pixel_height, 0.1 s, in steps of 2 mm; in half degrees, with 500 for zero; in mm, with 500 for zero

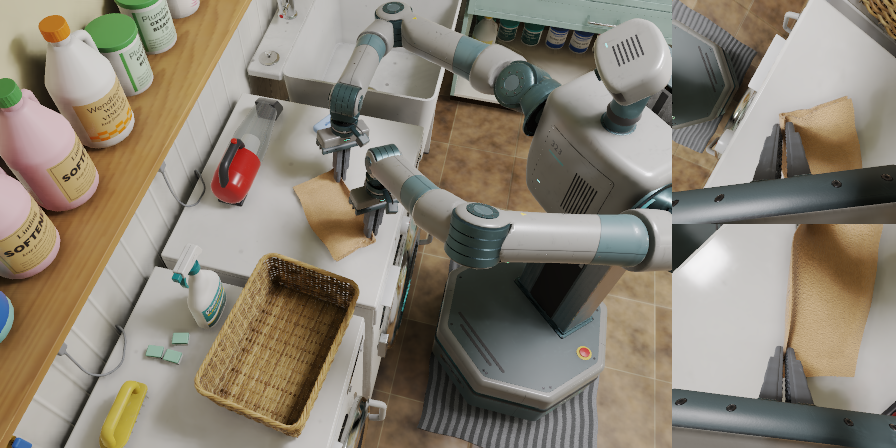R -29 1313 1002, -8 99 -13, -91 -13 -40, 5. L 50 1311 822, -10 99 -8, -91 -12 -40, 7. Camera 2183, -3 84 54, 100 3 0

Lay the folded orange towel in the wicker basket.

R336170449499500502495 L367227448499500502498
